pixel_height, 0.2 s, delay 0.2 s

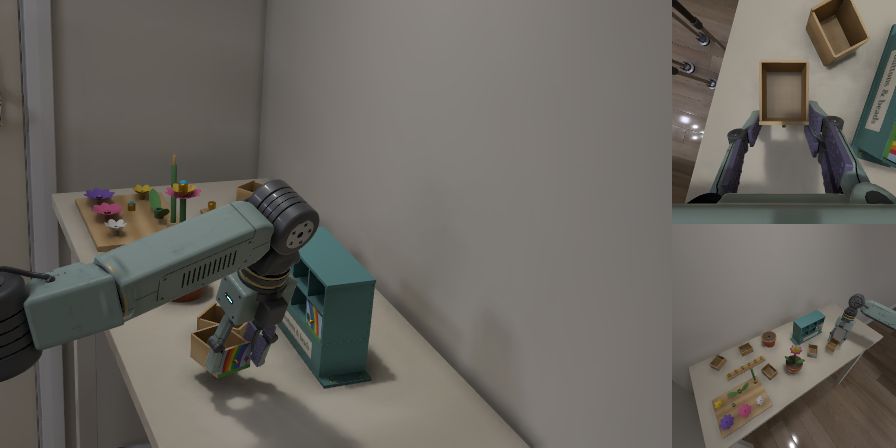R -83 685 1147, -22 94 26, 76 0 64, 53. Base. Camera 746, 3 39 92, 100 -8 0

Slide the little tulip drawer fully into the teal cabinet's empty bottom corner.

R233323092500556500493
